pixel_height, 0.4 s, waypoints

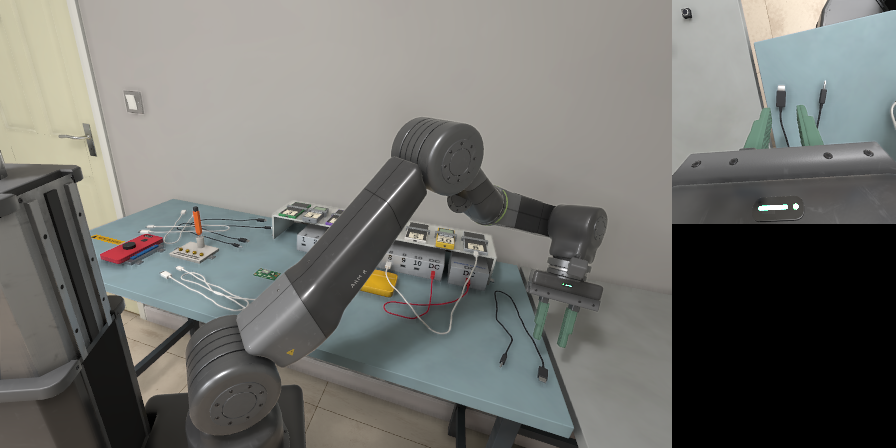R 443 428 489, -18 92 -35, -90 0 44, 31. Base. Camera 505, 2 40 92, 100 -5 0

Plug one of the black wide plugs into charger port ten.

R551347056500509500500 B500500500
